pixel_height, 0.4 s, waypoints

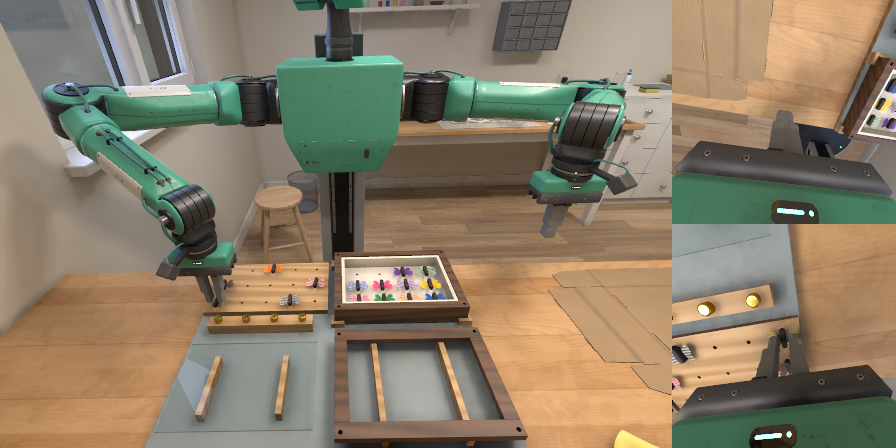R -268 476 488, 0 100 0, -100 0 -1, 14. L 417 364 535, 0 100 0, -100 0 -1, 0. Base. Camera 528, -2 53 85, 100 3 0

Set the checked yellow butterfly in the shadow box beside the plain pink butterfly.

R215296047500500500500 L547229164500500500501 B500500500
